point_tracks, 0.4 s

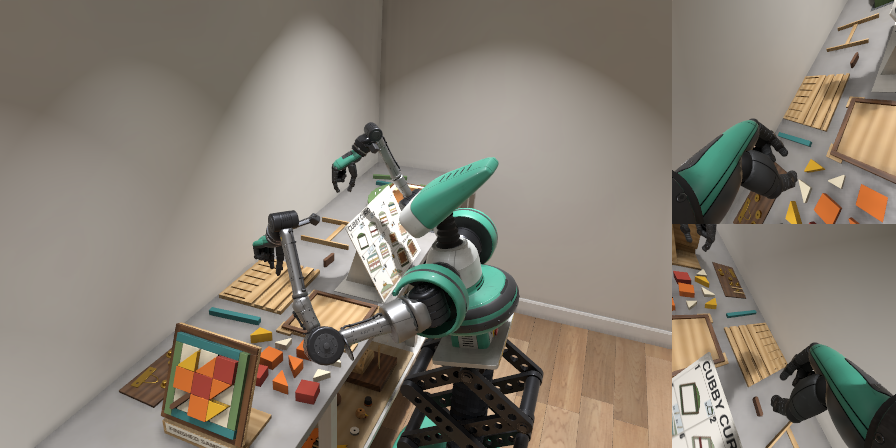R 27 -125 1966, 0 90 43, -99 7 -15, 14, tips 15 27 124, 15 67 126, 6 43 74, -10 41 66, -22 39 60. L -175 126 1609, 0 90 43, 51 37 -78, 13, tips 15 -27 124, 15 -67 126, 7 -44 74, -10 -41 66, -22 -39 59. Base. Camera 1089, 0 -90 -43
0: (342.8, 154.9, 1.915)
1: (347.4, 187.2, 1.969)
2: (338.0, 187.9, 1.964)
3: (0.015, 0.027, 0.124)
4: (0.015, 0.067, 0.126)
5: (0.006, 0.043, 0.074)
6: (-0.010, 0.041, 0.066)
7: (-0.022, 0.039, 0.060)
10: (272.1, 229.4, 1.557)
11: (276.5, 269.3, 1.596)
12: (271.6, 264.3, 1.622)
13: (0.015, -0.027, 0.124)
14: (0.015, -0.067, 0.126)
15: (0.007, -0.044, 0.074)
16: (-0.010, -0.041, 0.066)
17: (-0.022, -0.039, 0.059)
base: (0.000, 0.000, 0.000)

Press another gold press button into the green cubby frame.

0: (342.7, 155.1, 1.915)
1: (347.4, 187.4, 1.969)
2: (337.8, 188.0, 1.964)
4: (0.015, 0.067, 0.125)
6: (-0.010, 0.040, 0.065)
7: (-0.022, 0.039, 0.059)
10: (258.2, 239.0, 1.561)
11: (263.7, 278.5, 1.600)
12: (257.5, 273.8, 1.624)
13: (0.015, -0.026, 0.124)
14: (0.015, -0.067, 0.125)
15: (0.006, -0.044, 0.074)
16: (-0.010, -0.040, 0.065)
17: (-0.021, -0.039, 0.059)
